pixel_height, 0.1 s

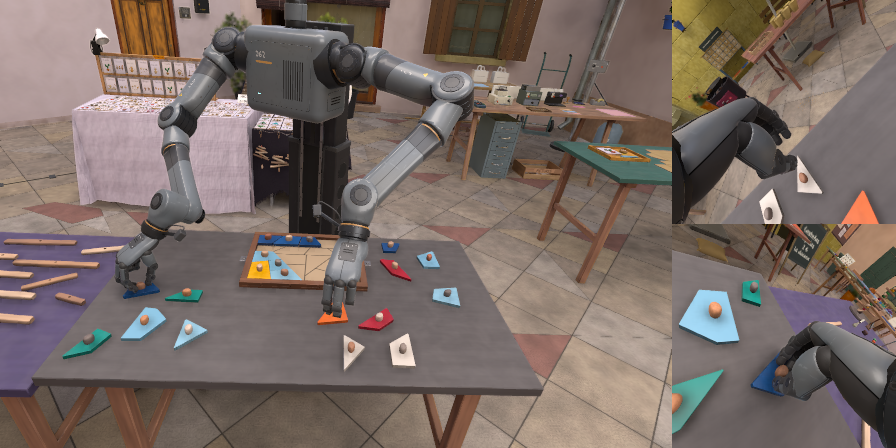R -470 648 780, 0 100 0, -80 0 -60, 17, tips 16 30 123, 25 63 124, 6 63 124, -13 40 67. L 31 524 601, 0 100 -1, 21 1 98, 27, tips 17 -25 124, 25 -69 125, 6 -68 124, -13 -40 66. Base. Camera 674, 3 49 87, 100 -6 0

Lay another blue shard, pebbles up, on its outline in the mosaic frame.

R140284020500500500499t501498500i500496500m500496500r500500500 L334301149t500500500i500499500m500499500r500500500 B500500500
